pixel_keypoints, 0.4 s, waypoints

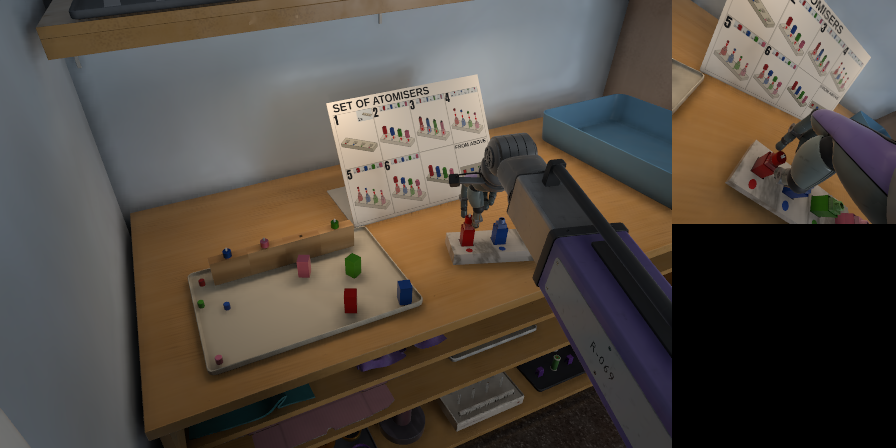R 283 -14 993, 5 82 57, -2 -57 82, 6, tips 7 31 123, 23 66 122, 5 38 89, -9 33 81, -18 34 72. Base. Camera 1466, -5 -82 -57

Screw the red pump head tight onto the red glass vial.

R639413500634492503631484497t498512499i502489499m500500500r500500500l500500500 B500500500
